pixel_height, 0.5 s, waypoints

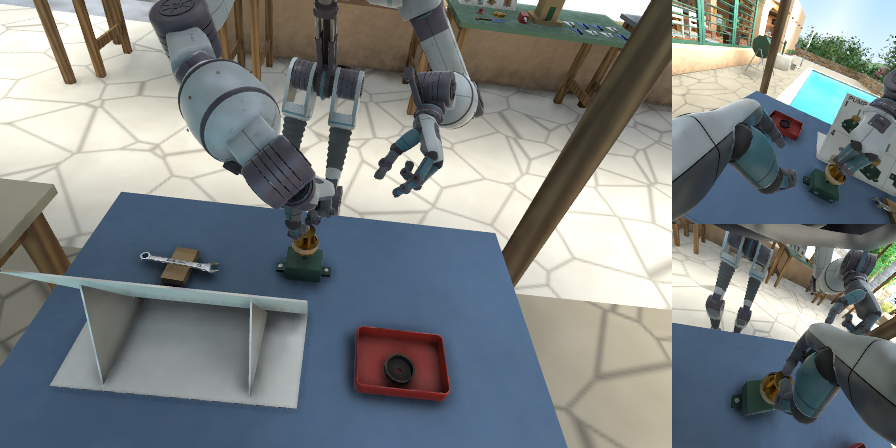R 1 581 578, 1 100 0, 56 0 83, 0, tips 24 43 133, 27 72 135, 9 55 93. L 175 520 682, -65 64 -40, -52 1 85, 26, tips 22 -26 153, 22 -90 155, 9 -54 92. Camera 716, 7 69 72, 99 -10 0

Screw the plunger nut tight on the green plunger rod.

R306229135500566500499t501506498i501494498m500499493 L391180197500500500501t500500500i500500500m500500499
